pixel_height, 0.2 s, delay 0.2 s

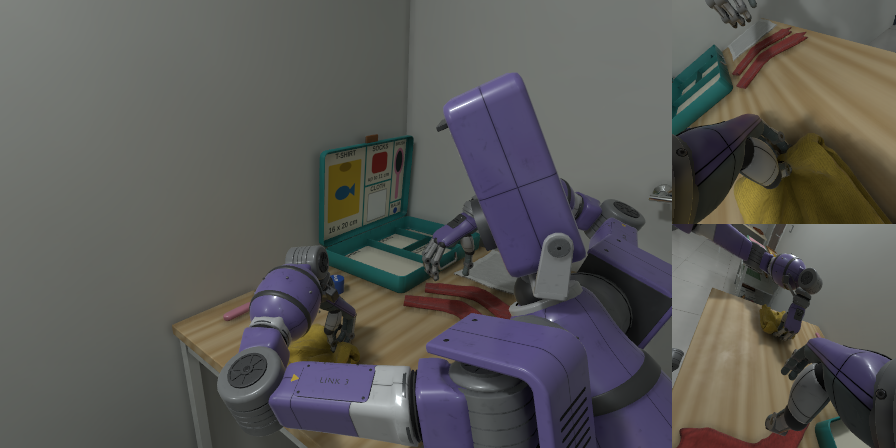R 256 438 902, 0 100 0, -98 0 -21, 61, tips 15 9 125, 21 85 126, 4 85 125, -13 86 122. L -17 563 797, -19 97 -17, -72 -25 -65, 0, tips 17 -46 121, 29 -56 125, 5 -56 125, -13 -52 122. Base. Camera 581, -1 33 94, 100 2 0

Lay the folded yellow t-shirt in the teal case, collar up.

R449271143500500500499t500500500i500500500m500500500r500500500 L333341033503501496500t503474486i491519491m500510495r500501500 B500500500
